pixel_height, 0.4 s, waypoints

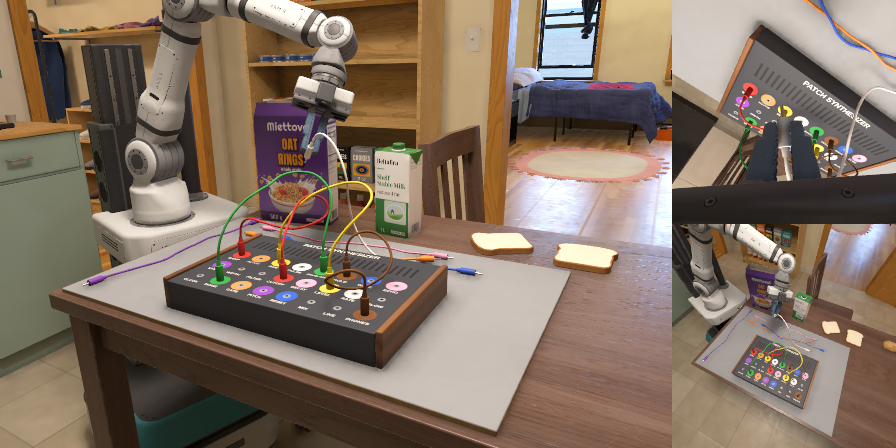R -54 162 1004, -26 86 -43, 94 33 8, 10. Base. Camera 392, -1 30 95, 100 3 0

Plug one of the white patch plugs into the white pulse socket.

R301194162456502469490 B500500500
